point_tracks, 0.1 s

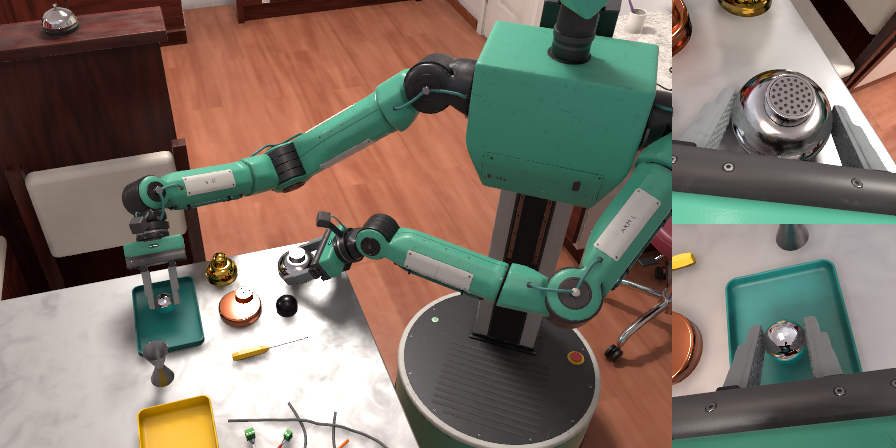R -332 149 1352, 20 98 -9, -97 18 -18, 35. L -80 84 1471, -77 29 56, 28 -64 71, 83. Camera 1048, 0 -75 -66
0: (152.5, 239.2, 1.362)
1: (177.7, 297.2, 1.357)
2: (148.8, 302.8, 1.347)
10: (341.4, 247.6, 1.403)
11: (304.6, 246.4, 1.508)
12: (288.9, 280.1, 1.434)

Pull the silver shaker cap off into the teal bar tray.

0: (153.1, 247.7, 1.373)
1: (168.3, 307.2, 1.365)
2: (157.9, 309.2, 1.361)
10: (341.5, 247.5, 1.403)
11: (303.9, 248.0, 1.504)
12: (289.8, 278.4, 1.438)
